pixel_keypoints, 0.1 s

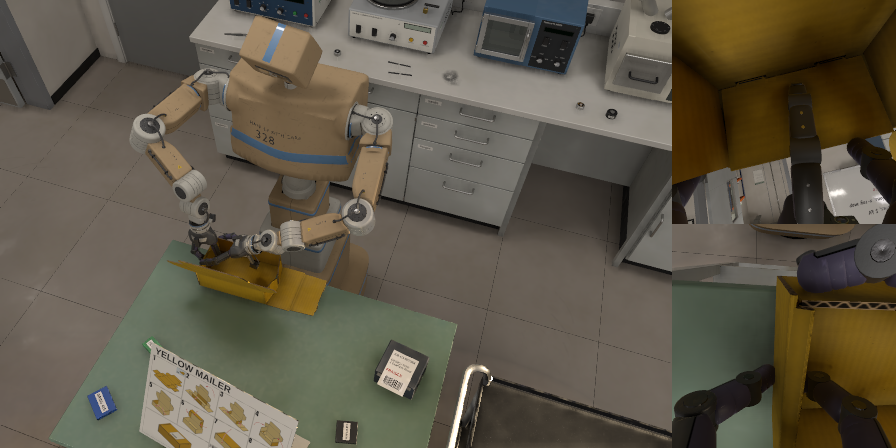R -404 122 1935, 5 75 66, 95 16 -26, 4, tips 0 -13 144, 0 7 145. L -388 81 1912, -86 11 50, -34 61 -72, 101, tips 0 60 146, 0 -58 147. Base. Camera 2506, 1 -61 -79

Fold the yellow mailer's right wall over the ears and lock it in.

R369515500372555500376556502t500507497i500486493 L407533502370556507386523500t500496502i500500500 B500500500
